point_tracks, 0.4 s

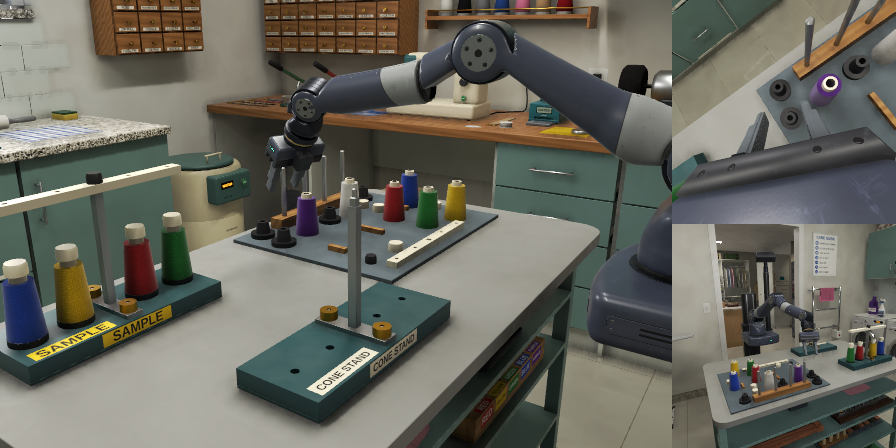R -112 -89 1342, -31 66 69, 82 -18 54, 49. Base. Camera 1274, -1 -95 -31
0: (297.5, 139.6, 1.260)
1: (268.4, 183.9, 1.323)
2: (296.2, 179.2, 1.361)
base: (0.000, 0.000, 0.000)

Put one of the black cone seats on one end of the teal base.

0: (298.0, 174.6, 1.280)
1: (268.9, 216.4, 1.344)
2: (296.3, 211.0, 1.382)
